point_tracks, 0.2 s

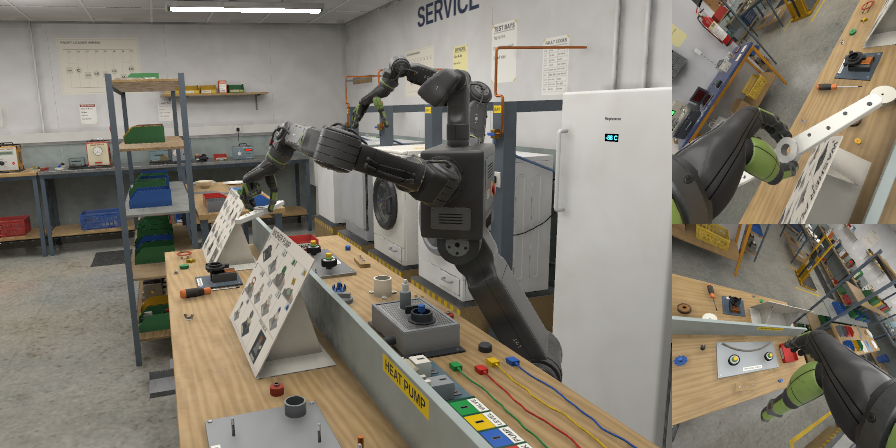R 121 -350 2031, 3 98 20, -93 -4 36, 96, tips 15 -12 123, 21 106 124, 4 106 125, -13 107 122, -28 104 102. L -208 -46 1599, 3 98 19, 96 2 -27, 33, tips 15 -20 124, 24 -67 125, 6 -68 125, -10 -43 56, -22 -42 50. Base. Camera 600, -3 -98 -20
0: (368.6, 88.9, 2.008)
1: (385.2, 123.4, 2.011)
2: (353.9, 124.1, 2.052)
3: (0.015, -0.012, 0.123)
4: (0.021, 0.106, 0.124)
5: (0.004, 0.106, 0.125)
6: (-0.013, 0.107, 0.122)
7: (-0.028, 0.104, 0.102)
10: (257.5, 163.0, 1.576)
11: (268.8, 206.4, 1.592)
12: (251.0, 206.1, 1.606)
13: (0.015, -0.020, 0.124)
14: (0.024, -0.067, 0.125)
15: (0.006, -0.068, 0.125)
16: (-0.010, -0.043, 0.056)
17: (-0.022, -0.042, 0.050)
base: (0.000, 0.000, 0.000)

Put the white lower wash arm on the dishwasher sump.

0: (368.7, 88.9, 2.008)
1: (385.3, 123.4, 2.011)
2: (353.9, 124.1, 2.053)
10: (269.4, 161.0, 1.613)
11: (277.9, 203.4, 1.630)
12: (265.8, 203.1, 1.642)
13: (0.017, -0.042, 0.119)
14: (0.023, -0.057, 0.122)
15: (0.006, -0.057, 0.121)
16: (-0.010, -0.044, 0.055)
